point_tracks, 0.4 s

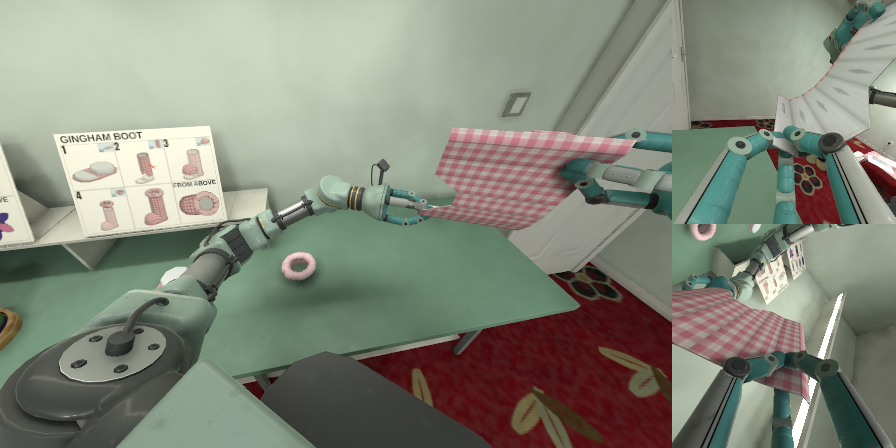R 300 -71 277, -91 -24 35, -16 -56 -81, 0, tips 0 -6 145, 3 4 145, -10 2 146. L 210 -32 520, 95 19 -25, -24 -9 -97, 0, tips 0 8 146, 0 -6 143, -7 -1 146. Base. Head 30 40. Camera 630, 0 -76 -65
0: (725.1, 183.0, 0.235)
1: (572.4, 171.9, 0.285)
2: (584.0, 159.4, 0.269)
3: (0.000, -0.006, 0.145)
4: (0.003, 0.004, 0.145)
5: (-0.010, 0.002, 0.146)
10: (374.3, 200.6, 0.550)
11: (426.3, 208.5, 0.510)
12: (424.9, 209.9, 0.530)
13: (0.000, 0.008, 0.146)
14: (0.000, -0.006, 0.143)
15: (-0.007, -0.001, 0.146)
base: (0.000, 0.000, 0.000)
head: (0.522, 0.699)

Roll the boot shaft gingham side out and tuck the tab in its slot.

0: (724.6, 183.1, 0.235)
1: (566.3, 178.1, 0.294)
2: (590.6, 152.0, 0.260)
3: (0.000, 0.013, 0.133)
4: (-0.019, -0.011, 0.125)
5: (0.019, -0.010, 0.125)
10: (374.1, 200.6, 0.544)
11: (426.8, 211.1, 0.495)
12: (425.4, 207.1, 0.533)
13: (0.000, -0.014, 0.132)
14: (-0.018, 0.011, 0.126)
15: (0.019, 0.011, 0.125)
head: (0.520, 0.701)
